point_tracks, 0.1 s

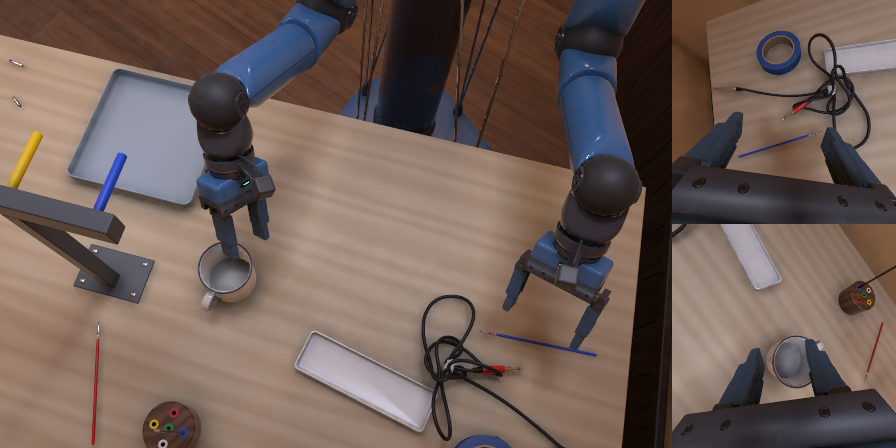R -137 24 900, 7 82 57, -67 46 -58, 50. L 300 137 857, -16 83 54, -77 -45 46, 94. Base. Camera 1004, 0 -35 -94
0: (231.1, 169.6, 0.831)
1: (261.7, 227.7, 0.920)
2: (226.7, 249.8, 0.880)
10: (574.0, 251.1, 0.793)
11: (507.3, 297.9, 0.884)
12: (580.7, 339.1, 0.831)
base: (0.000, 0.000, 0.000)

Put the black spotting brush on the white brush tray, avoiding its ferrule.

0: (230.2, 181.4, 0.819)
1: (252.9, 240.1, 0.910)
2: (225.1, 264.7, 0.859)
10: (574.1, 251.3, 0.793)
11: (507.3, 298.1, 0.884)
12: (580.7, 339.3, 0.831)
